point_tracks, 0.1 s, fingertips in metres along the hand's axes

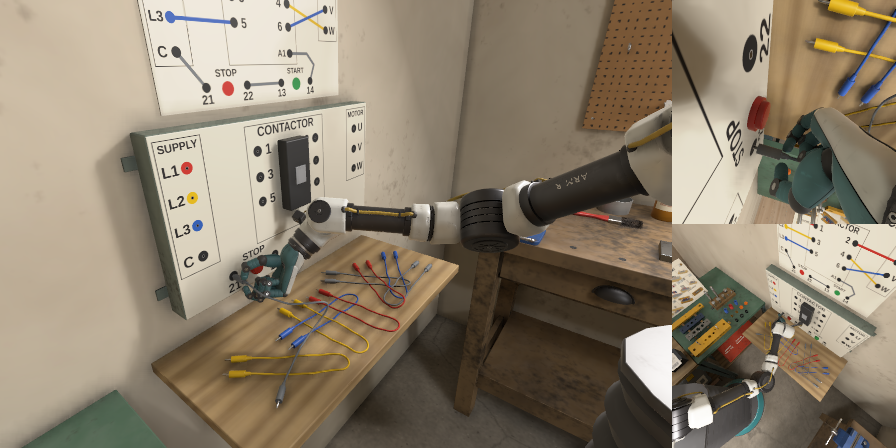R -198 126 746, -91 21 -36, 6 92 38, 7, tips 17 31 107, 18 62 108, 6 45 63, -10 43 56, -22 42 51. Base. Camera 549, -2 -91 -41
0: (294.2, 269.2, 0.790)
1: (238.0, 278.3, 0.741)
2: (240.1, 289.6, 0.751)
3 thumb: (0.017, 0.031, 0.107)
4 index: (0.018, 0.062, 0.108)
5 middle: (0.006, 0.045, 0.063)
6 ring: (-0.010, 0.043, 0.056)
7 little: (-0.022, 0.042, 0.051)
base: (0.000, 0.000, 0.000)

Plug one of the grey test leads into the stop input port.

0: (294.1, 268.7, 0.790)
1: (238.1, 279.1, 0.743)
2: (239.7, 287.9, 0.751)
3 thumb: (0.017, 0.036, 0.106)
4 index: (0.018, 0.057, 0.107)
5 middle: (0.006, 0.043, 0.074)
6 ring: (-0.010, 0.040, 0.066)
7 little: (-0.021, 0.039, 0.060)
